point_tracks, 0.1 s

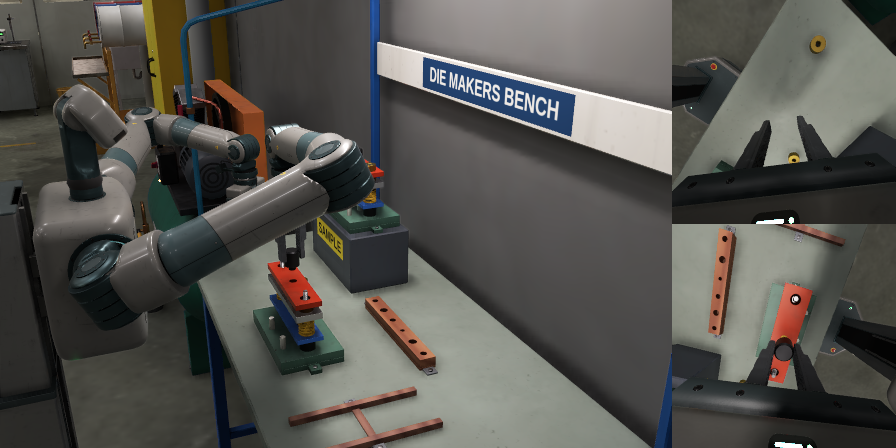R -100 67 1514, 3 93 36, -89 19 -42, 33. L -241 43 1880, 2 94 35, 41 -33 85, 49. Base. Camera 832, -2 -93 -36
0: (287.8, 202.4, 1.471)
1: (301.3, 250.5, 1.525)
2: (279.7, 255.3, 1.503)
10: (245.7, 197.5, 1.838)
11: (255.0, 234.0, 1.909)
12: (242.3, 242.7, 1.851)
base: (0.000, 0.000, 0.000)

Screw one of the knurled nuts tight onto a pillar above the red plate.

0: (287.5, 204.8, 1.473)
1: (294.2, 254.3, 1.520)
2: (286.0, 256.1, 1.512)
10: (236.6, 197.6, 1.900)
11: (244.4, 232.6, 1.974)
12: (235.0, 241.5, 1.913)
